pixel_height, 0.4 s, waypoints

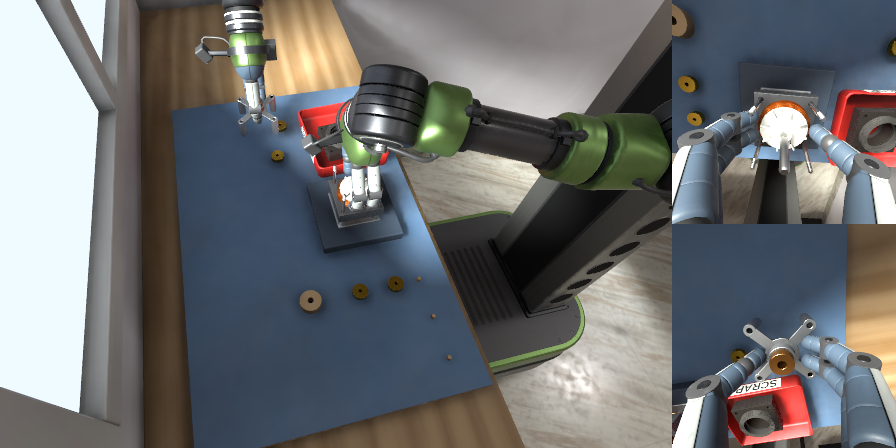R -126 556 614, 0 100 0, -15 0 99, 37, tips 0 -27 145, 12 27 146, -12 26 146. L 54 537 419, 0 100 0, -24 0 97, 55, tips 0 37 146, 12 -35 147, -12 -36 147. Base. Camera 637, 4 84 54, 100 -4 0

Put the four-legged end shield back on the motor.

R255101089500499500485t500510497i500492498m500492498 L354180108500501500509t500505500i500495500m500496500 B500500500
